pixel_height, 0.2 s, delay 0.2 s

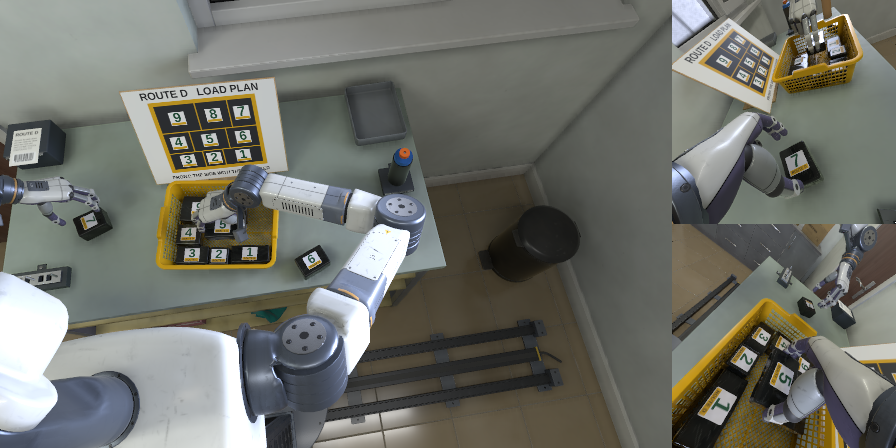R -281 963 360, 0 100 0, -100 0 -2, 87, tips 15 -2 124, 24 99 125, 6 100 125, -10 42 56, -22 42 51. L -658 961 392, 10 98 -15, -86 1 -51, 73, tips 15 -3 125, 23 -91 126, 6 -91 126, -10 -40 66, -22 -39 59. Base. Camera 1052, 1 93 36, 100 -1 0

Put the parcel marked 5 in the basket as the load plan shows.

R224227075501500500485t501529500i499484502m500486500r500500500l501500500 L081215075500501500516t500508500i500492500m500492500r500500500l500500500 B500500500
